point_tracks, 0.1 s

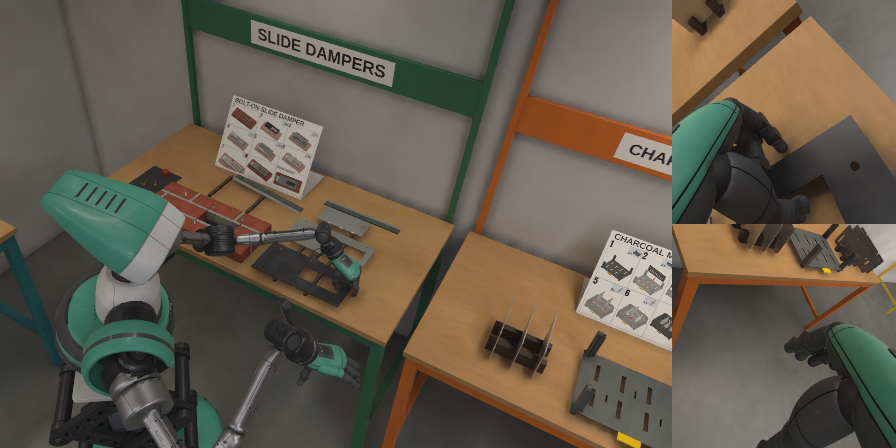R -21 348 1266, -8 75 66, 97 -9 22, 96, tips 15 -12 123, 21 106 124, 4 106 125, -13 107 122, -28 104 102. L 31 221 1858, -7 75 65, -88 -36 32, 29, tips 15 -16 124, 15 -77 125, 6 -44 74, -10 -40 66, -21 -39 60. Base. Camera 1397, 8 -75 -66
0: (329.3, 344.1, 1.187)
1: (300.4, 380.2, 1.253)
2: (350.2, 372.3, 1.279)
3: (0.015, -0.012, 0.123)
4: (0.021, 0.106, 0.124)
5: (0.004, 0.106, 0.125)
6: (-0.013, 0.107, 0.122)
7: (-0.028, 0.104, 0.102)
10: (347.5, 264.0, 1.779)
11: (337.8, 286.6, 1.865)
12: (350.8, 292.4, 1.850)
13: (0.015, -0.016, 0.124)
14: (0.015, -0.077, 0.125)
15: (0.006, -0.044, 0.074)
16: (-0.010, -0.040, 0.066)
17: (-0.021, -0.039, 0.060)
base: (0.000, 0.000, 0.000)

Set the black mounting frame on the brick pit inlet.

0: (330.1, 344.0, 1.189)
1: (301.2, 380.1, 1.255)
2: (351.0, 372.3, 1.280)
10: (347.3, 266.3, 1.786)
11: (337.2, 288.4, 1.872)
12: (350.5, 294.5, 1.857)
13: (0.015, -0.015, 0.125)
14: (0.015, -0.078, 0.126)
15: (0.007, -0.044, 0.073)
17: (-0.021, -0.039, 0.059)
